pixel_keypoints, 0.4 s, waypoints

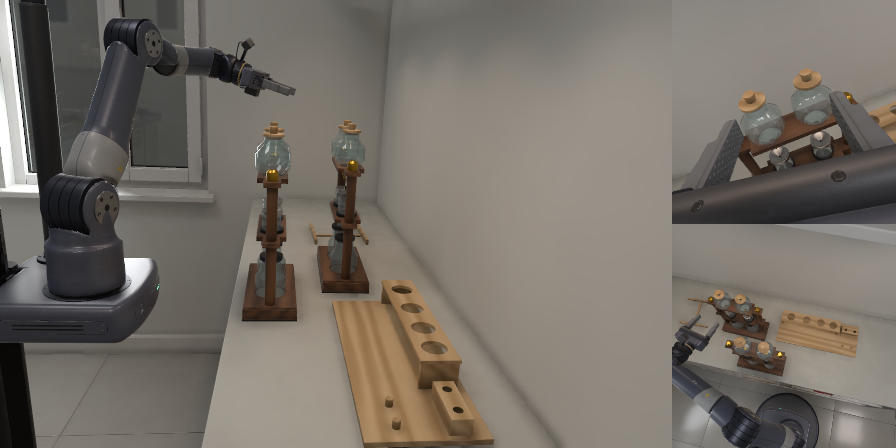R -132 -366 1413, 94 35 0, -10 25 -96, 79. Base. Camera 1399, 5 -96 -28

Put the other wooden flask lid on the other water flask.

R408276502453297505445298498 B500500500
